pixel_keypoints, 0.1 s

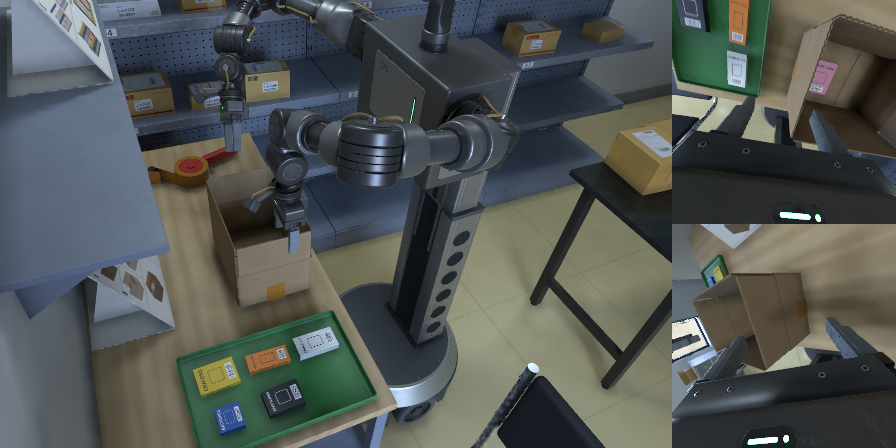R -286 -213 1488, 1 99 13, -37 -11 92, 110. L -113 25 1223, -6 72 69, -40 -65 65, 77. Base. Camera 1123, 6 -73 -68

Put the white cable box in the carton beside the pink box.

R395319500 L461493485453529486467574485 B500500500
